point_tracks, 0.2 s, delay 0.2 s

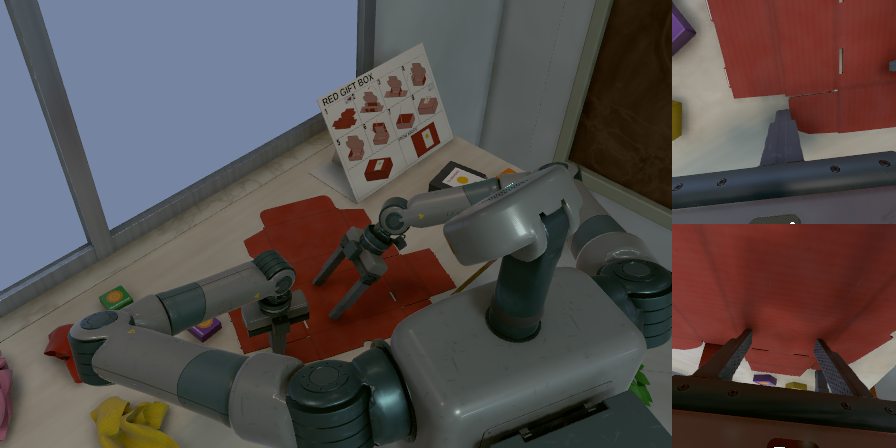R -21 169 1597, -59 72 36, 37 63 -68, 96. L -123 283 1486, -1 73 68, 93 -25 28, 0. Base. Camera 1233, 0 -73 -68
0: (357.1, 259.6, 1.554)
1: (317.2, 278.9, 1.636)
2: (335.2, 314.2, 1.558)
10: (275.1, 318.7, 1.405)
11: (282.3, 352.8, 1.489)
12: (273.5, 355.6, 1.483)
base: (0.000, 0.000, 0.000)

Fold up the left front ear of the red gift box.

0: (356.2, 263.9, 1.561)
1: (316.8, 283.1, 1.644)
2: (334.9, 318.5, 1.565)
10: (277.1, 313.0, 1.397)
11: (284.9, 347.5, 1.481)
12: (276.0, 350.3, 1.476)
